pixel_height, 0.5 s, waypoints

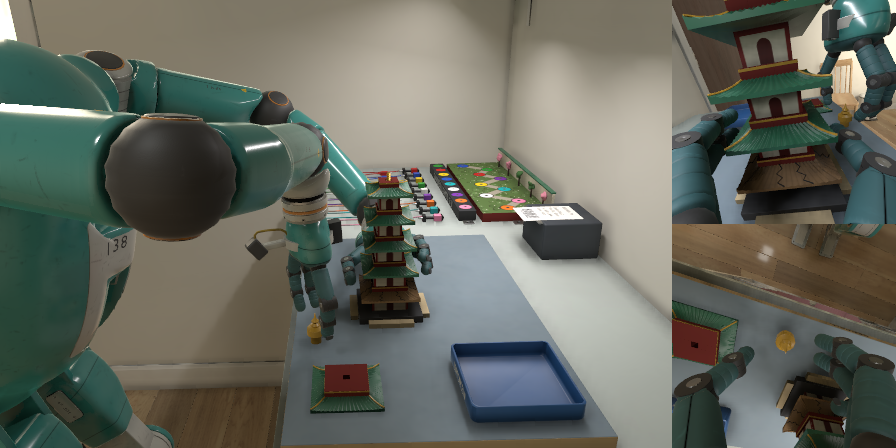R -40 397 690, 5 100 2, -36 0 93, 66, tips 0 -42 146, 12 41 147, -12 41 147. L 68 379 786, 1 4 -100, -98 21 -1, 100, tips 0 59 146, 12 -58 147, -12 -58 147. Base. Camera 464, -1 36 93, 100 3 0

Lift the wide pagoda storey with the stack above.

R306250150514547460502t500499500i500501500m500502501 L386269085500500500501t500501500i500499500m500499500 B500500500
